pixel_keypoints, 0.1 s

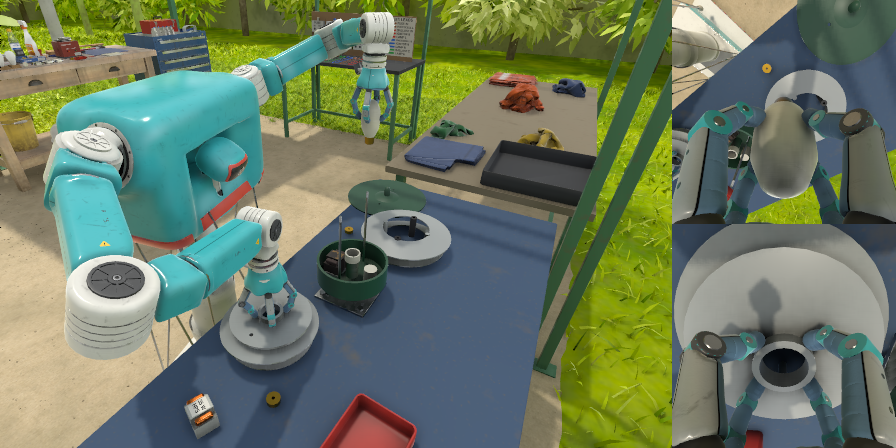R -142 185 808, 0 84 54, 97 -14 21, 51, tips 0 -31 122, 31 0 122, 0 33 123, -33 0 123. L 95 -295 1028, -1 84 54, 35 -50 79, 45, tips 0 29 122, 29 0 122, 0 -29 122, -29 0 122. Base. Camera 679, 1 -84 -54

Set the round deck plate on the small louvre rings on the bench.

R427552487414625487451614490t500493500i507500500m500506500r494500500 L537268500536334494531342506t501471485i456499469m507543469r536498479
